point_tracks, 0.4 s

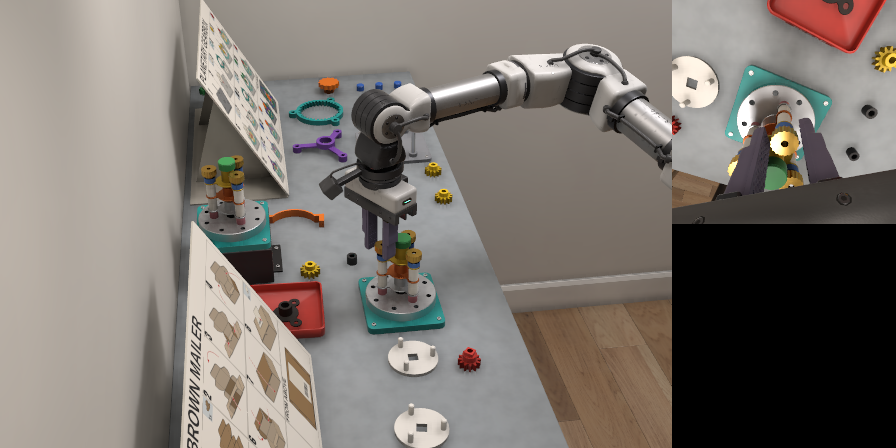R 68 33 1426, 2 83 56, -67 -40 63, 29. Base. Camera 1740, -3 -83 -55
0: (379.1, 178.3, 1.359)
1: (390.0, 251.0, 1.410)
2: (368.0, 237.9, 1.441)
base: (0.000, 0.000, 0.000)

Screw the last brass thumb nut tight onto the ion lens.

0: (379.3, 178.4, 1.359)
1: (386.2, 249.4, 1.414)
2: (372.3, 239.6, 1.437)
